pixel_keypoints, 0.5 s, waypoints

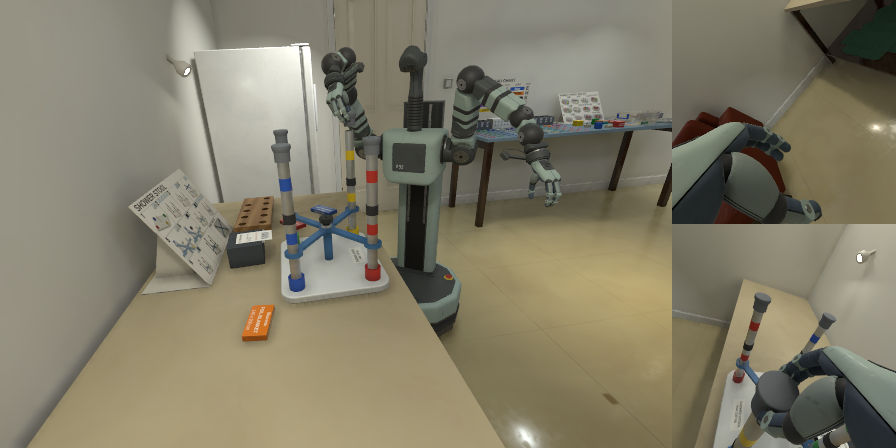R 37 -324 993, 44 87 21, -38 39 -84, 28, tips 12 19 104, 20 60 105, 5 59 105, -9 36 47. L 624 -75 991, 6 91 40, -21 -38 90, 57, tips 13 -4 104, 20 -74 105, 5 -74 105, -8 -34 55. Base. Camera 521, -5 -92 -40

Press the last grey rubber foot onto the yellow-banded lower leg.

R494289505513345499508347511t501510498i499494499m500495499r500500500 L710404500691455504713469496t500499500i501500500m500500500r500500500 B500500500
